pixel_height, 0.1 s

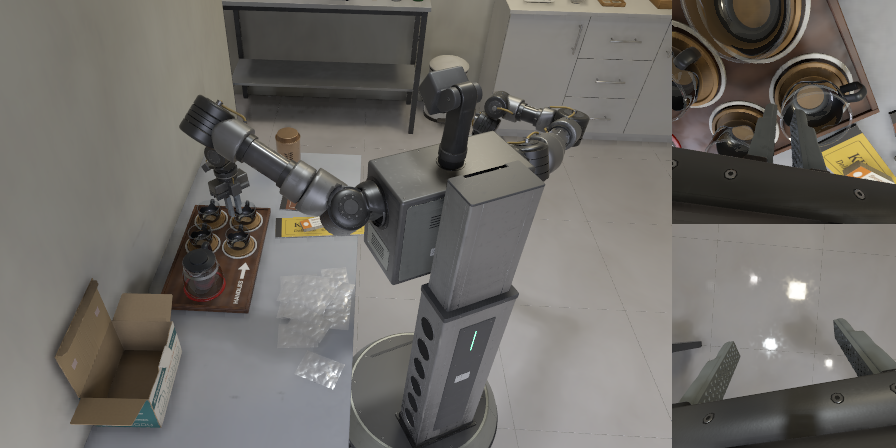R 523 1172 1680, 1 89 45, 97 -13 22, 96. L -301 1097 1258, 9 99 -11, 76 0 64, 16. Base. Camera 1175, 1 67 74, 100 -1 0

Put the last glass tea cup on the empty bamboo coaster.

R472152003500500500500 L238200119503500502513 B500500500
